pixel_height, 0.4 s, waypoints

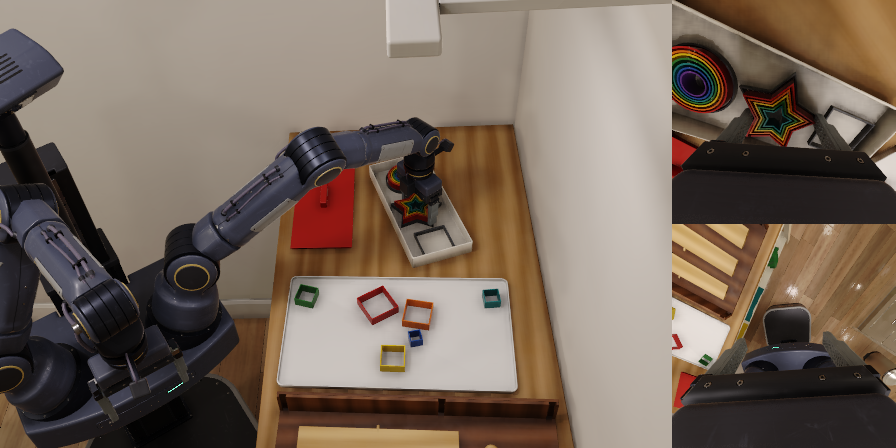R -377 1048 606, 0 100 0, -85 0 -53, 110. L 97 1329 1238, 0 100 0, 56 0 -83, 88. Base. Camera 1358, -6 74 67, 100 8 0

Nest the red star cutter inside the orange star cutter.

R147392311500500500500 L418206031500500500515 B500500500
